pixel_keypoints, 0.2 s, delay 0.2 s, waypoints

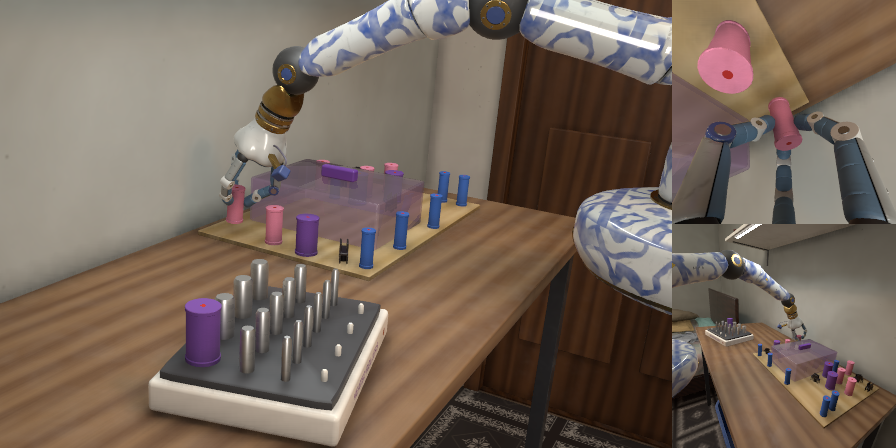R -170 -50 1304, -43 76 49, -90 -41 -17, 24, tips 0 -20 146, 19 10 146, -16 9 146. Base. Camera 445, 6 -95 -31

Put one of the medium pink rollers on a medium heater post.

R431351425411448428395436429t500509496i488494494m512493494 B500500501
